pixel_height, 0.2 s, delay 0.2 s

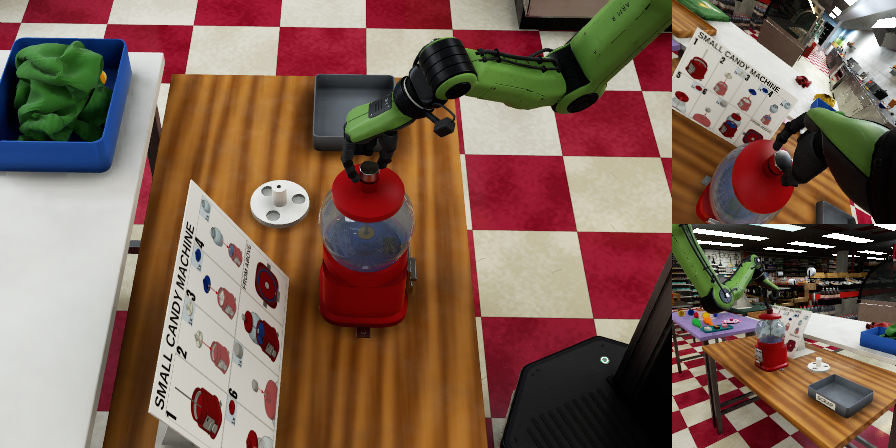R 60 1082 1013, 1 100 0, -100 1 6, 13, tips -1 28 125, 30 66 126, 6 45 71, -10 41 62. Base. Camera 1406, 1 77 64, 100 -1 0

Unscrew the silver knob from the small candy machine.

R368167324500500500498t517504498i485495498m500500500r500500500 B500500500
